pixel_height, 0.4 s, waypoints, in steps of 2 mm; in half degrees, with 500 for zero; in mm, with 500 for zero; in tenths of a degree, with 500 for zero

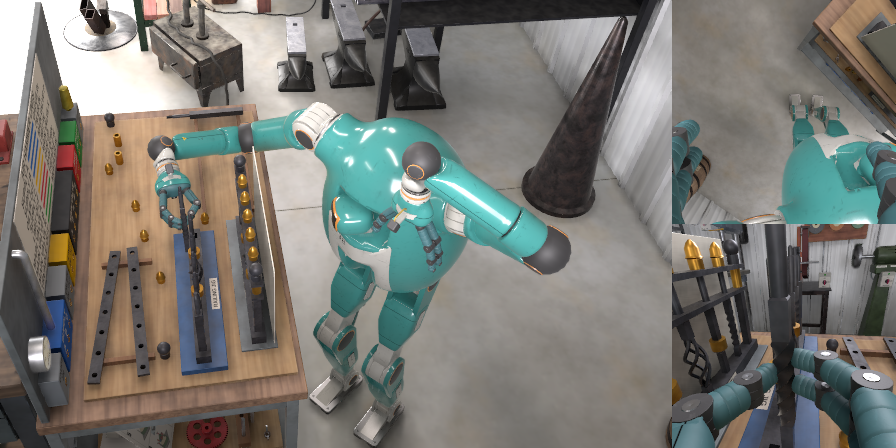R -304 1416 1297, 36 20 -91, -93 0 -36, 7, tips 0 -12 144, 12 12 146, -12 12 146. L 211 1170 1031, 0 100 0, -78 0 63, 126, tips 0 75 145, 12 -74 147, -12 -74 147. Base. Camera 2446, 4 73 68, 100 -6 0

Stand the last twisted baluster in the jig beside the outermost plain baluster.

R190220513499500500493t500527485i500475486m500476488 L405243638 B500500500
